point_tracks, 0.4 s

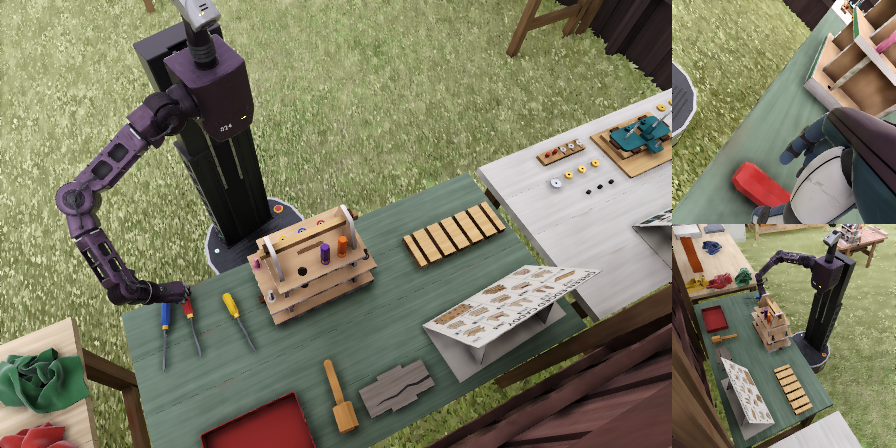R -480 223 1304, -1 50 87, 92 -34 21, 27, tips 13 12 105, 13 67 106, 6 36 62, -8 34 55, -18 33 50. Base. Camera 1300, 1 -50 -87
0: (165.7, 280.9, 1.200)
1: (171.1, 298.6, 1.299)
2: (186.2, 292.9, 1.309)
3: (0.013, 0.012, 0.105)
4: (0.013, 0.067, 0.106)
5: (0.006, 0.036, 0.062)
6: (-0.008, 0.034, 0.055)
7: (-0.018, 0.033, 0.050)
base: (0.000, 0.000, 0.000)

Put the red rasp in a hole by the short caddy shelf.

0: (170.9, 282.0, 1.227)
1: (175.9, 299.5, 1.326)
2: (190.7, 293.8, 1.336)
5: (0.006, 0.037, 0.061)
7: (-0.018, 0.033, 0.049)
